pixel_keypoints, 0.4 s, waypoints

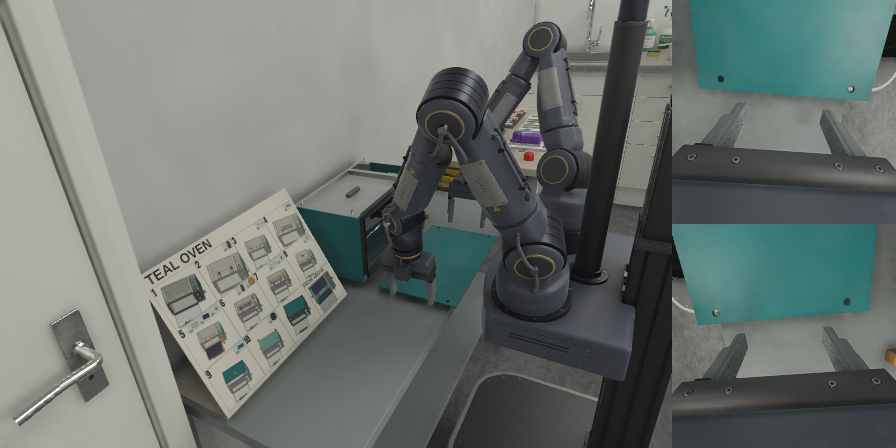R 391 -9 1410, 0 94 33, -85 -17 50, 85. L 179 164 1107, 17 81 56, 85 17 -50, 85. Base. Camera 667, -9 -89 -45

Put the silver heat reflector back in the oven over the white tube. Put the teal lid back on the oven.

R631448502645509502610500502 L571553516596619515555602515 B500500500
